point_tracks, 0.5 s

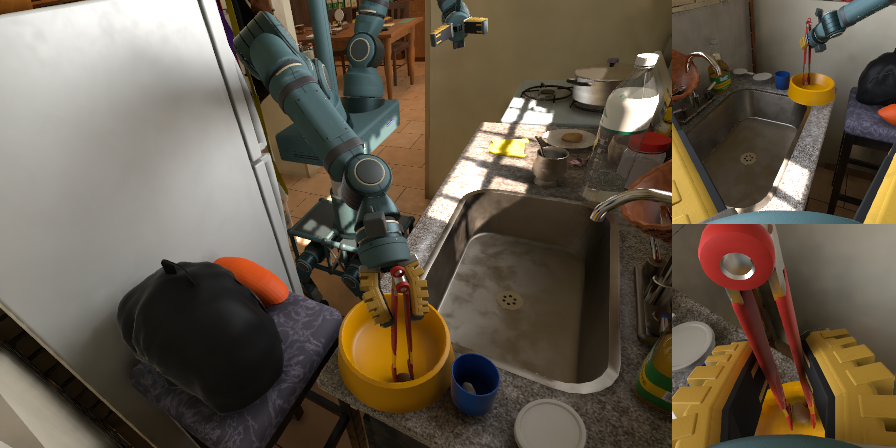R 84 119 462, 21 92 -33, -98 21 -3, 20. L 331 -511 941, -20 66 -72, -93 9 35, 87. Camera 1405, -15 -79 -59
0: (376.6, 228.9, 0.502)
1: (413.6, 309.5, 0.462)
2: (383.9, 316.1, 0.461)
10: (455.7, 22.5, 1.027)
11: (437.1, 39.0, 0.960)
12: (479.0, 28.0, 0.922)

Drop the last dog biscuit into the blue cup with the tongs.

0: (375.7, 220.5, 0.493)
1: (411.0, 302.5, 0.453)
2: (385.4, 308.1, 0.452)
10: (455.7, 22.5, 1.027)
11: (437.1, 39.1, 0.960)
12: (479.0, 28.1, 0.922)
